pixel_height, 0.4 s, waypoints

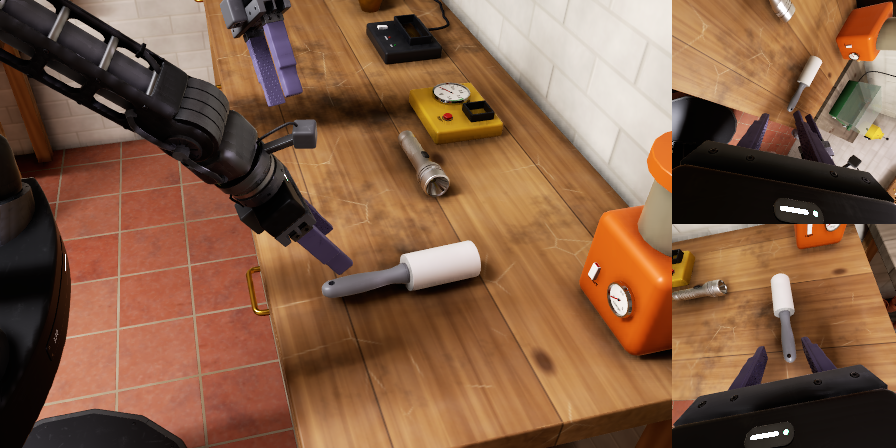R -10 568 620, 52 83 20, 36 0 -93, 60. L -75 454 808, 29 78 -55, 45 -62 -64, 52. Camera 672, 0 65 76, 100 0 0

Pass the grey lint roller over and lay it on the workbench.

R307216155500485500500 L282091217500500500500
